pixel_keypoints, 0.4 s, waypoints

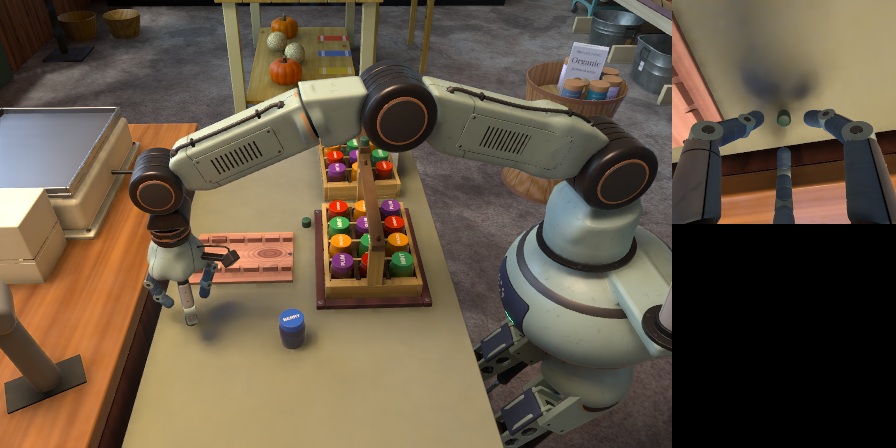R -255 136 891, -1 78 62, -62 48 -62, 53, tips 0 -34 147, 30 17 147, -30 17 147. Base. Camera 715, 1 -78 -63

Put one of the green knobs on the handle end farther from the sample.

R341542504367603502337637506t500503500i498499500m502498500 B500499500
